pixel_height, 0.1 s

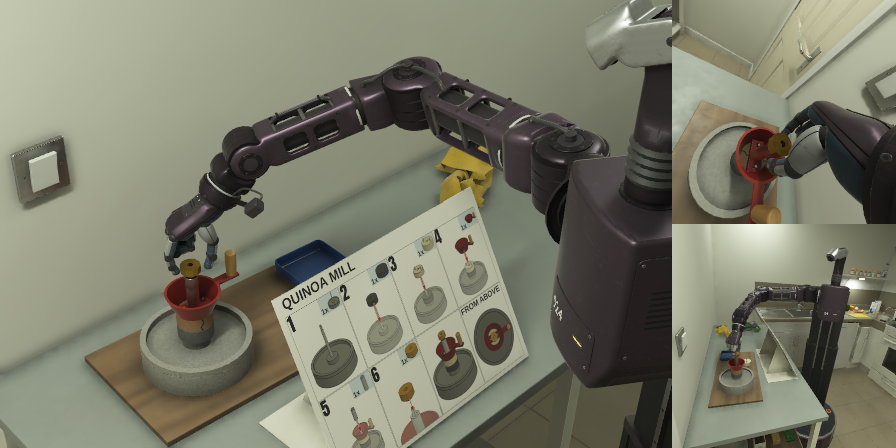R -215 975 1306, 1 100 1, -96 1 -28, 22, tips 12 16 104, 12 64 105, 5 37 54, -8 34 48, -18 34 45. Base. Camera 1175, 0 57 82, 100 -1 0

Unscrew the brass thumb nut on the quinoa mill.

R190265199499544500500t500500500i500499500m500499504r500501503l501499502 B500500500
